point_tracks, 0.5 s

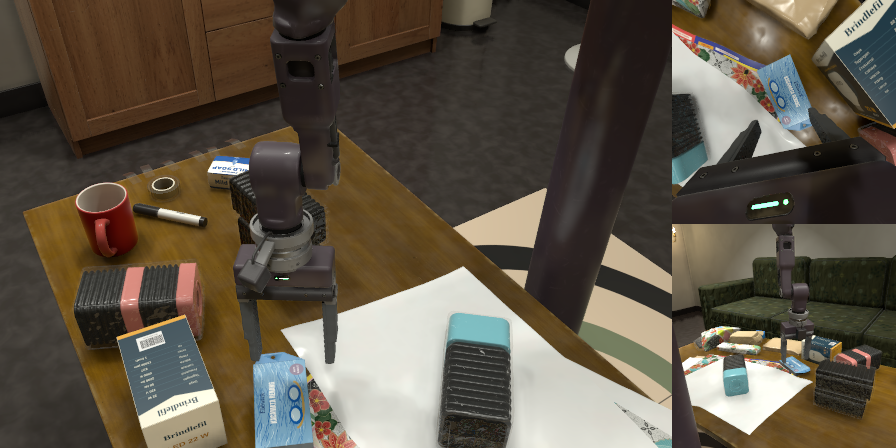R -54 157 836, 3 84 54, -100 -2 9, 82. Camera 720, -2 -77 -64
0: (284.9, 271.2, 0.771)
1: (332.4, 349.6, 0.831)
2: (251.7, 346.9, 0.840)

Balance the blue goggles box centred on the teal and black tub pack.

0: (269.1, 280.7, 0.792)
1: (316.4, 349.9, 0.862)
2: (237.1, 358.0, 0.854)
